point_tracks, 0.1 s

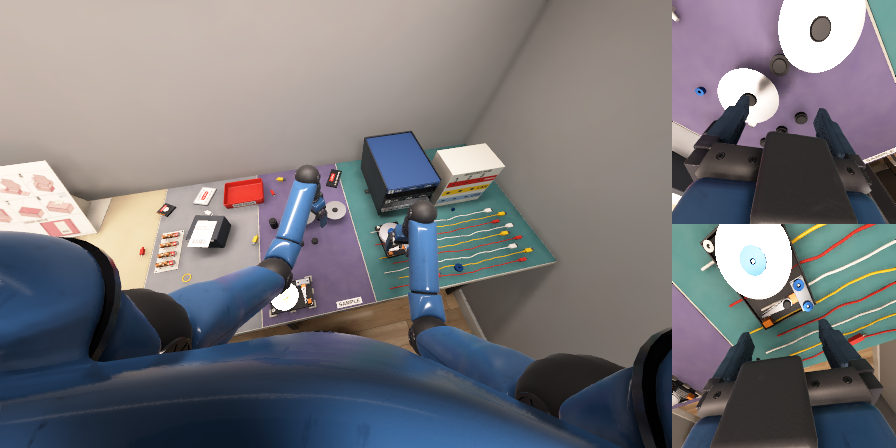R 243 87 826, -1 52 85, 100 5 -3, 94. L -88 -30 892, 0 53 85, 75 56 -35, 94. Base. Camera 821, 0 -53 -85
0: (410.4, 230.4, 0.724)
1: (385.4, 245.6, 0.827)
2: (416.5, 247.3, 0.825)
10: (310.1, 196.4, 0.790)
11: (323.5, 223.4, 0.872)
12: (303.0, 207.7, 0.912)
base: (0.000, 0.000, 0.000)

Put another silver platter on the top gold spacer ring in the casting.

0: (410.4, 230.4, 0.724)
1: (385.4, 245.7, 0.827)
2: (416.5, 247.3, 0.824)
10: (304.3, 188.0, 0.816)
11: (318.0, 214.9, 0.898)
12: (298.0, 200.2, 0.938)
